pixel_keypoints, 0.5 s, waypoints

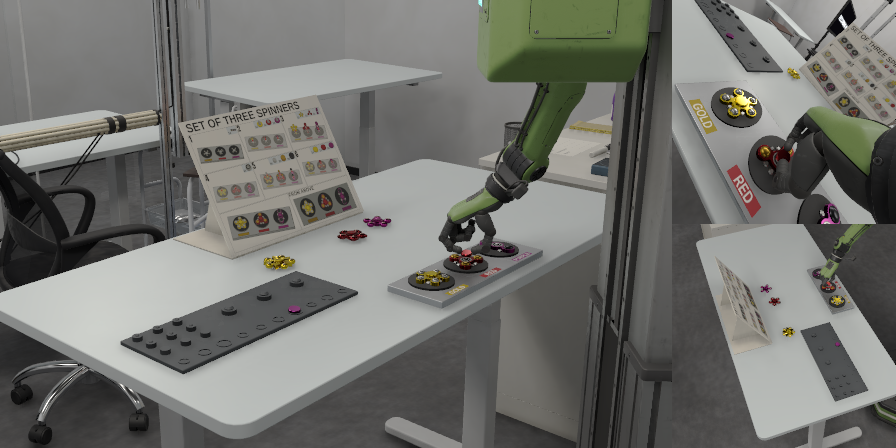R 256 61 1816, 2 94 34, -97 -7 25, 7, tips 18 31 106, 18 62 108, 7 44 67, -11 42 59. Camera 668, 0 -95 -32

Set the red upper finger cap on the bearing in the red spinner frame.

R630464500633551501623549501t500502499i500496498m500500501r500500500
